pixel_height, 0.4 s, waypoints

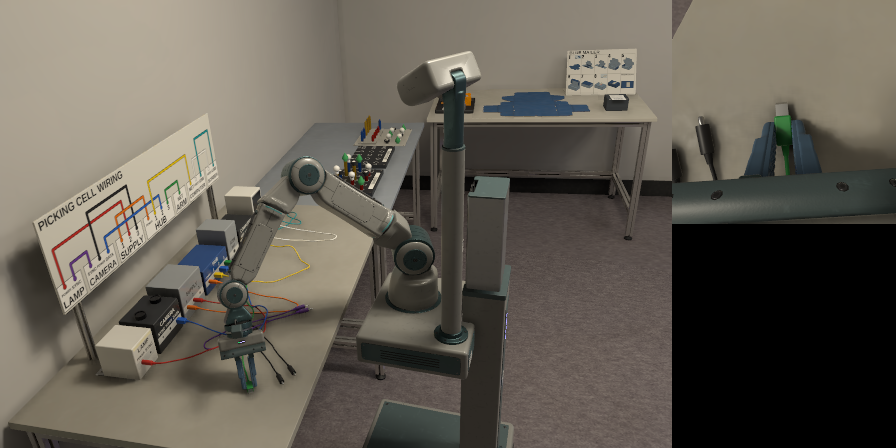R -291 964 1116, 11 90 -43, -96 -1 -27, 15. Base. Camera 980, -3 44 90, 100 8 0

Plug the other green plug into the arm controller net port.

R227325168500525500485 B500500500
